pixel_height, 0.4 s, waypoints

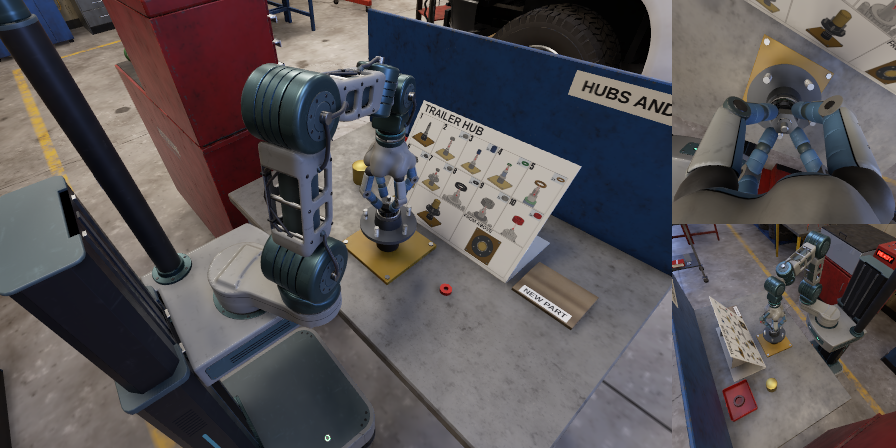R 78 573 652, 0 100 0, 34 0 -94, 31, tips 0 -24 157, 27 0 158, 0 25 158, -26 0 158. Base. Camera 742, -6 70 71, 100 8 0

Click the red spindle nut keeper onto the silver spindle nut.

R388198169500500500517t500491501i506500500m500507500r492500499 B500500500
